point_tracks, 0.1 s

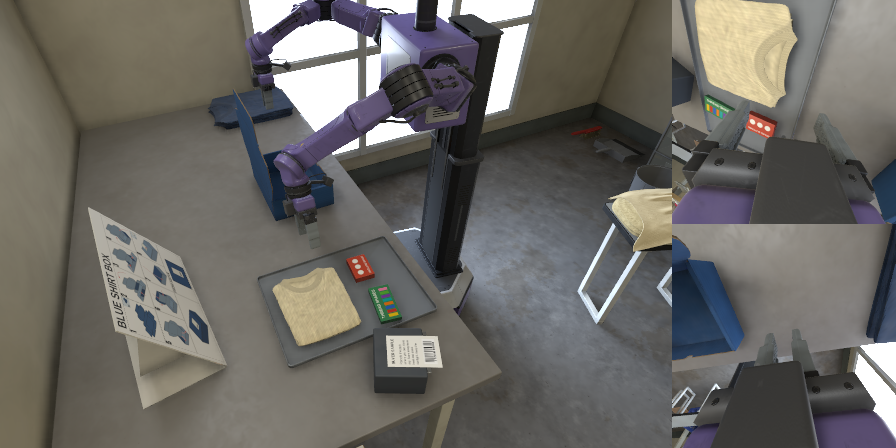R -252 -447 1567, 4 75 66, -39 -60 70, 24. L -73 33 1141, 17 90 40, -36 -33 88, 94. Base. Camera 894, -5 -75 -66
0: (262.2, 71.0, 1.488)
1: (268.9, 105.3, 1.552)
2: (265.7, 100.6, 1.583)
10: (298.9, 194.3, 1.092)
11: (301.9, 228.3, 1.191)
12: (314.5, 243.1, 1.091)
base: (0.000, 0.000, 0.000)

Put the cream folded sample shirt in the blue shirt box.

0: (261.8, 71.2, 1.488)
1: (268.6, 105.4, 1.552)
2: (265.3, 100.7, 1.583)
10: (291.5, 220.4, 1.070)
11: (297.6, 257.9, 1.155)
12: (308.7, 269.9, 1.049)
